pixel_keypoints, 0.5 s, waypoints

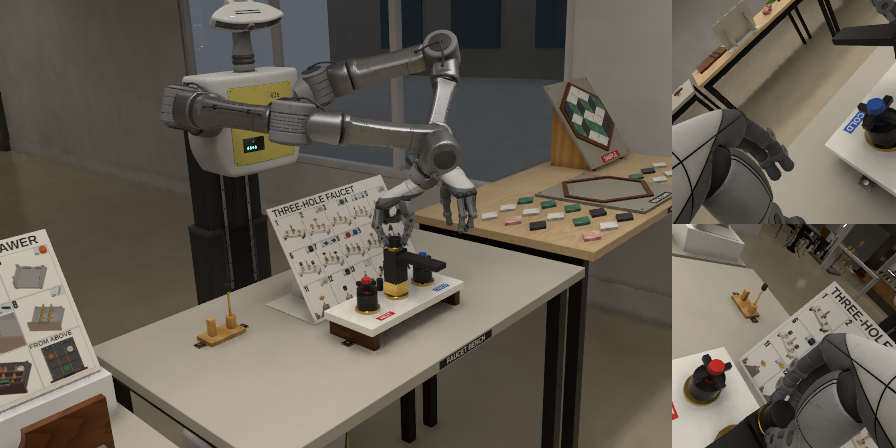R 136 36 1577, 5 95 30, -96 -4 29, 20, tips 15 31 134, 26 68 135, 7 67 135, -11 44 69. L 311 -1 1759, 5 95 30, -46 -24 85, 46, tips 14 -20 134, 26 -82 136, 7 -82 135, -11 -44 71. Base. Camera 717, -6 -95 -30

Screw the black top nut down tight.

R556447500560523497555520503t504537484i497480492m499482491r500501494 L618431500609493502627503498t500500500i500500500m500500500r500500500 B500500500
